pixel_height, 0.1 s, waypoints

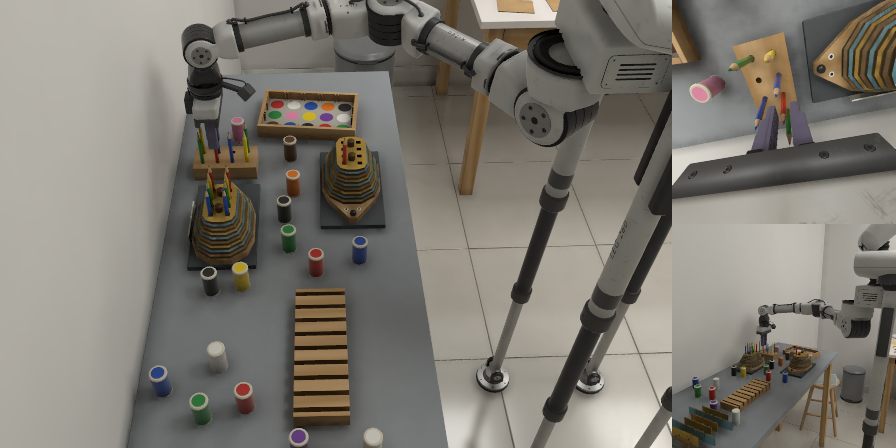R -257 934 1144, -1 100 0, 4 0 -100, 17. Base. Camera 1032, 0 72 69, 100 0 0

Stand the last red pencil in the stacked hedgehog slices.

R213140094500500500489 B500500500
